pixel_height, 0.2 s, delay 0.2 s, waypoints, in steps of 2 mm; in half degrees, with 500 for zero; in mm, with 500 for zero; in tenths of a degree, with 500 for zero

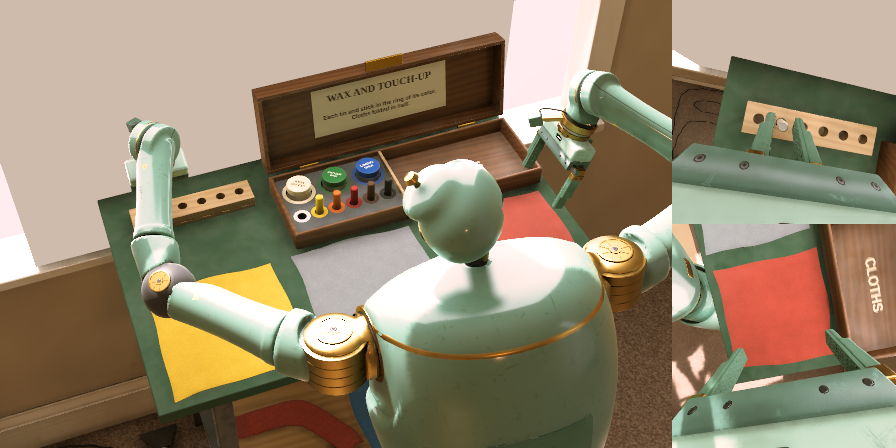R 375 1337 1407, -32 94 -11, -34 -1 94, 110. L -376 1387 1452, -15 91 39, 94 1 34, 26. Base. Camera 2272, -1 72 70, 100 2 0

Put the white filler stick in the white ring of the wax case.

R543181468500500500500 L159196432500500501500 B500500500
